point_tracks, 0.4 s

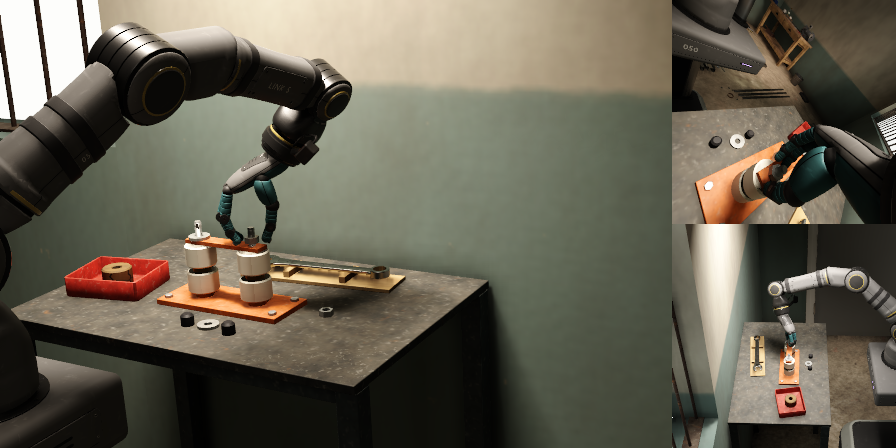R -112 15 1436, 7 96 28, -99 3 16, 26, tips 13 20 105, 20 59 105, 6 59 106. Base. Camera 1319, -6 -96 -28
0: (242.1, 146.1, 1.402)
1: (267.7, 233.5, 1.433)
2: (233.9, 234.4, 1.440)
3: (0.013, 0.020, 0.105)
4: (0.020, 0.059, 0.105)
5: (0.006, 0.059, 0.106)
base: (0.000, 0.000, 0.000)

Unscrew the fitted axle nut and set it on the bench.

0: (242.5, 145.6, 1.403)
1: (256.4, 237.8, 1.416)
2: (245.1, 229.4, 1.457)
3: (0.013, 0.019, 0.105)
